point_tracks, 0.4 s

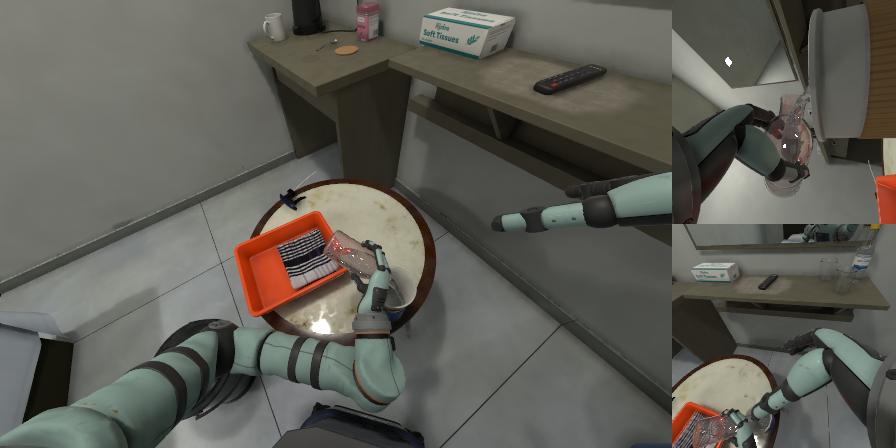R 171 -12 181, -35 0 94, 91 -23 34, 81, tips 13 -10 103, 18 89 104, 3 90 105. L 52 74 467, -38 -48 79, -48 83 28, 52, tips 14 -6 105, 19 -70 105, 3 -72 105. Camera 1120, -10 -59 -80
0: (1036.1, 183.7, 0.068)
1: (506.6, 222.2, 0.164)
2: (581.1, 195.8, 0.197)
3: (0.013, -0.010, 0.103)
4: (0.018, 0.089, 0.104)
5: (0.003, 0.090, 0.105)
10: (393.2, 302.5, 0.373)
11: (351.1, 271.9, 0.478)
12: (368.8, 244.7, 0.457)
13: (0.014, -0.006, 0.105)
14: (0.019, -0.070, 0.105)
15: (0.003, -0.072, 0.105)

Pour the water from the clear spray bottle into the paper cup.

0: (1035.8, 184.0, 0.068)
1: (506.3, 222.3, 0.164)
2: (581.0, 195.8, 0.197)
10: (398.9, 306.4, 0.375)
11: (354.3, 267.8, 0.468)
12: (371.0, 247.5, 0.452)
13: (0.016, -0.044, 0.095)
14: (0.018, -0.046, 0.100)
15: (0.003, -0.056, 0.102)
